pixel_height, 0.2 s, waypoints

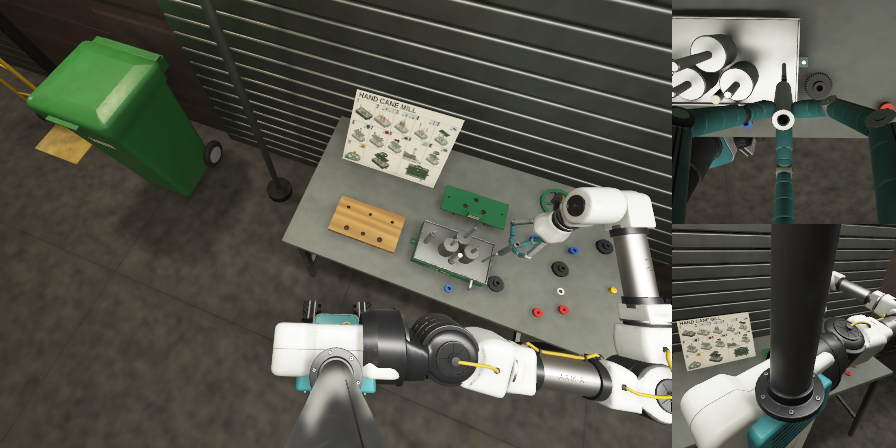R 544 871 265, 0 100 0, 63 0 -78, 13, tips 0 -14 199, 11 7 199, -10 6 199. Base. Camera 1146, -1 93 36, 100 1 0

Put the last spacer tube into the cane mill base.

R515244271500500500487t500516495i481485491m519485491 B500500500
